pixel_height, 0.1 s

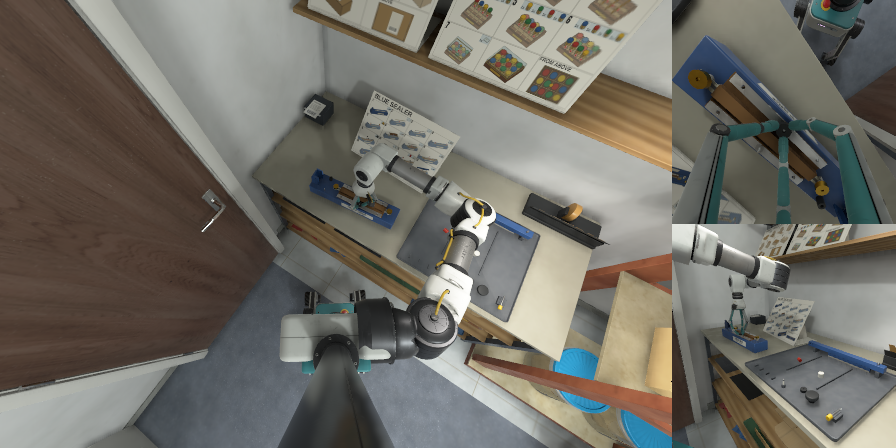R 99 1022 488, -2 100 3, -98 -2 20, 18, tips 0 -15 198, 13 8 198, -14 7 199. Base. Camera 1104, 0 93 36, 100 0 0

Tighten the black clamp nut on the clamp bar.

R358203083500519500487t500499500i500501500m499500500 B500500500
